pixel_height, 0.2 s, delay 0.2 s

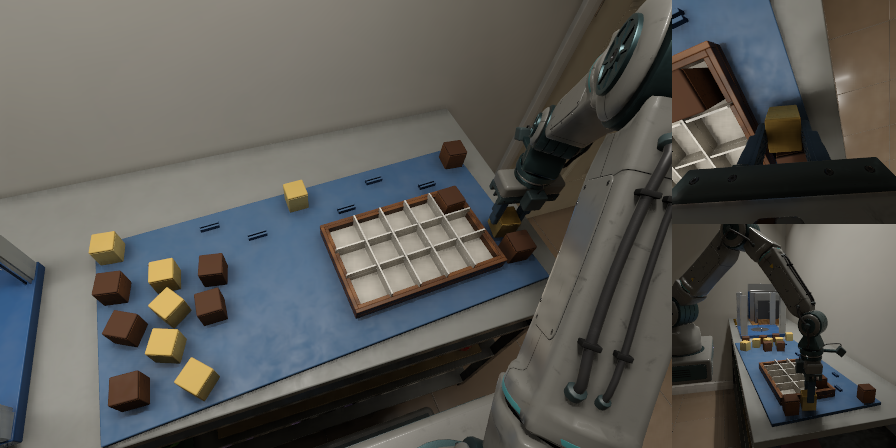R 355 633 463, 0 100 0, 100 0 10, 40. Base. Camera 696, 1 82 57, 100 -1 0

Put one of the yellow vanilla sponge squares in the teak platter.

R504198125500487500497 B500500500
